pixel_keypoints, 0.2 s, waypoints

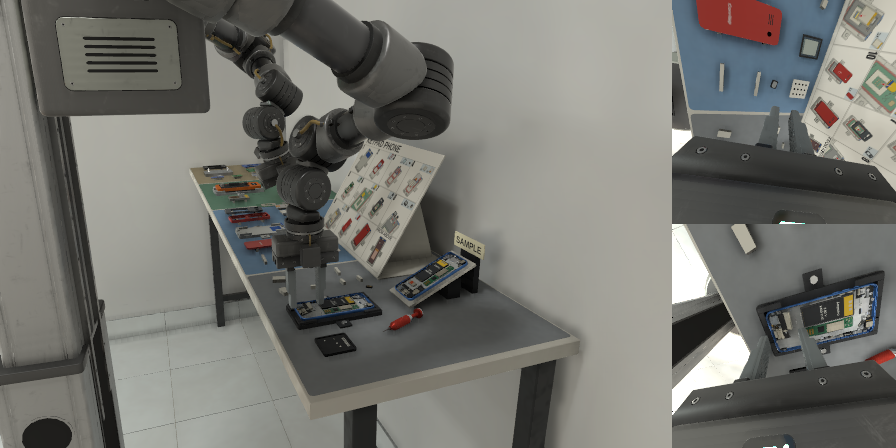R -54 136 908, 0 96 29, 95 -9 30, 40. L -94 -44 1179, 31 86 41, 88 -42 21, 15. Base. Camera 430, 0 -96 -29

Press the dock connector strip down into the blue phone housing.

R467524503463618509474615497 L442402500466466500453475500 B500500501
